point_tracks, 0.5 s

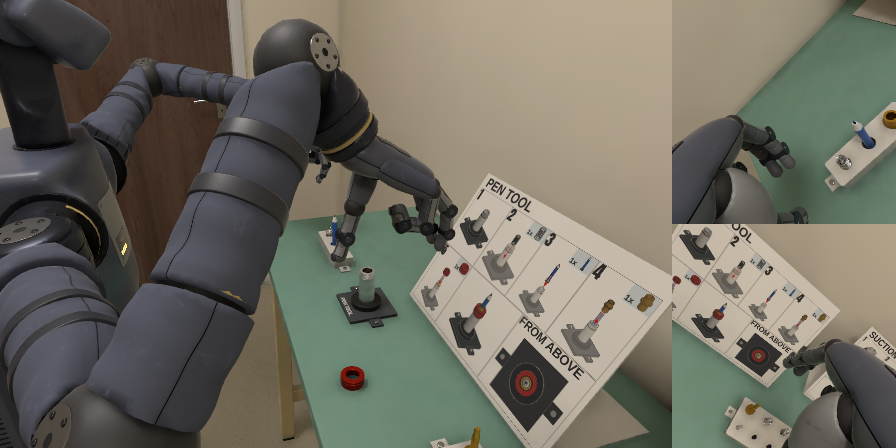R 60 23 515, -1 90 43, 95 -13 28, 96, tips 15 -12 123, 23 106 124, 6 106 125, -10 40 66, -22 39 60. L -69 -118 1165, -2 90 43, -99 3 -10, 36, tips 15 -21 124, 24 -72 125, 6 -72 125, -10 -40 66, -21 -39 59. Base. Camera 564, 1 -90 -43
0: (395.6, 138.0, 0.464)
1: (339.8, 250.8, 0.499)
2: (435.0, 236.3, 0.532)
3: (0.015, -0.012, 0.123)
4: (0.023, 0.106, 0.124)
5: (0.006, 0.106, 0.125)
6: (-0.010, 0.040, 0.066)
7: (-0.022, 0.039, 0.060)
10: (307.3, 129.4, 1.113)
11: (296.5, 176.5, 1.162)
12: (318.7, 176.0, 1.168)
13: (0.015, -0.021, 0.124)
14: (0.024, -0.072, 0.125)
15: (0.006, -0.072, 0.125)
16: (-0.010, -0.040, 0.066)
17: (-0.021, -0.039, 0.059)
base: (0.000, 0.000, 0.000)

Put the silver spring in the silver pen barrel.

0: (395.7, 138.0, 0.464)
1: (339.8, 250.8, 0.499)
2: (435.0, 236.4, 0.532)
7: (-0.021, 0.039, 0.060)
10: (328.8, 163.1, 1.118)
11: (317.4, 208.5, 1.169)
12: (340.2, 208.4, 1.170)
13: (0.015, -0.020, 0.124)
14: (0.024, -0.073, 0.125)
15: (0.006, -0.073, 0.125)
16: (-0.010, -0.040, 0.067)
17: (-0.021, -0.040, 0.060)
